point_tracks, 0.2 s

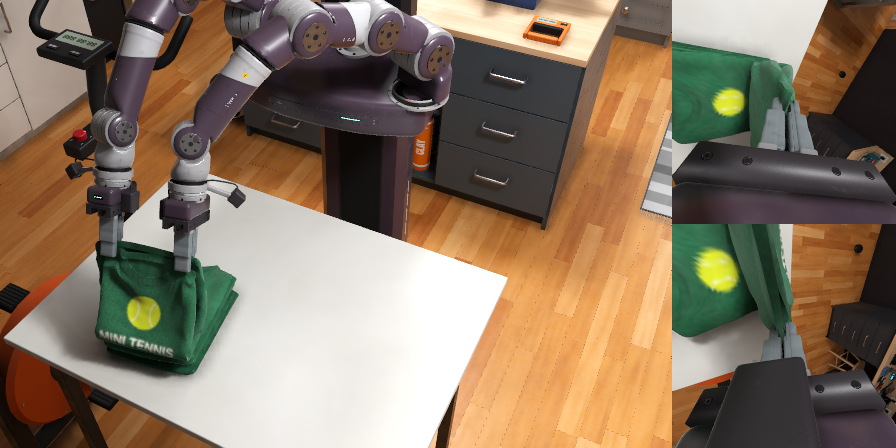R -414 45 1346, -11 96 27, -22 24 -94, 7. L -272 71 1316, -10 96 27, -23 24 -94, 7. Base. Camera 1984, -1 -72 -69
0: (111.8, 184.1, 1.314)
1: (113.5, 245.4, 1.359)
2: (106.0, 249.4, 1.333)
10: (186.7, 197.7, 1.284)
11: (180.4, 264.5, 1.303)
12: (186.8, 260.2, 1.328)
base: (0.000, 0.000, 0.000)

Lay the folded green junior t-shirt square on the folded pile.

0: (119.0, 180.8, 1.337)
1: (120.9, 240.8, 1.384)
2: (114.4, 244.6, 1.361)
10: (192.3, 193.8, 1.307)
11: (187.0, 259.1, 1.330)
12: (192.7, 254.8, 1.354)
